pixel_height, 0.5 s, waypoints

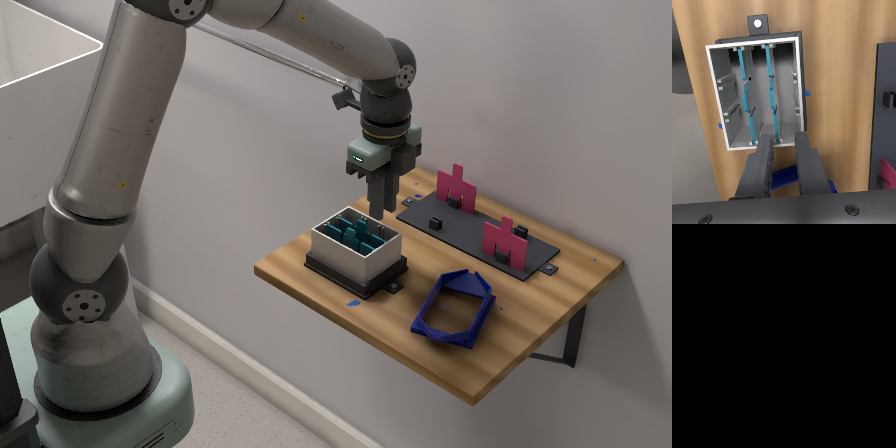R 67 782 1157, 0 100 0, 68 0 73, 18. Base. Camera 899, 0 57 82, 100 0 0

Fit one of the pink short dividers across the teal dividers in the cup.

R500198122500500500500 B500500500
